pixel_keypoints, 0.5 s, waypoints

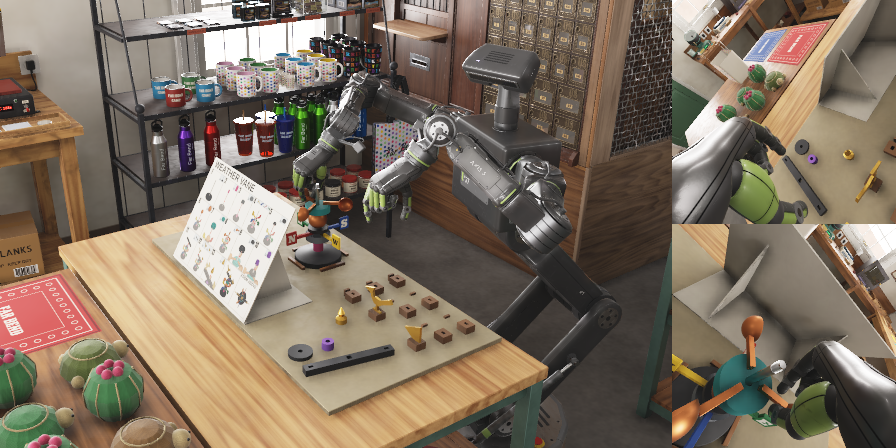R -75 -76 2102, -10 86 50, -83 20 -53, 5, tips 15 32 124, 15 61 126, 6 44 72, -10 41 64, -22 40 58. L 110 -17 1669, 0 90 43, 99 -6 12, 39, tips 15 -9 124, 15 -84 126, 6 -44 74, -10 -40 66, -21 -39 60. Base. Camera 1008, 0 -91 -42

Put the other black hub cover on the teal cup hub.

R476369498478428499467432497t500497500i500501500m500499502r500499501l501499501 L525451500538523504510531496t500503500i500496500m500500500r500500500l500500500 B500500500
